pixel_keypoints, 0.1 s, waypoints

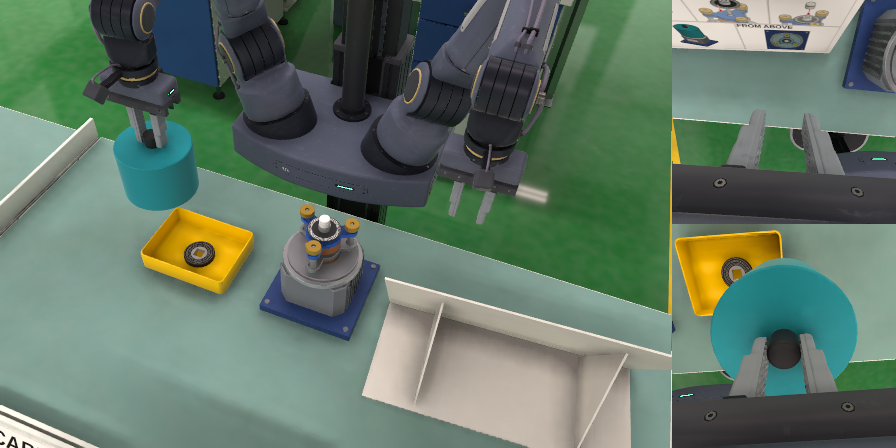R -310 -147 1026, -5 67 74, -94 -29 20, 27. L 201 -20 932, -5 67 74, -94 -29 20, 32. Base. Camera 916, 4 -67 -74

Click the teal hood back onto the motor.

R316277483335370487324366482 L668394499632476500664490499 B500500500
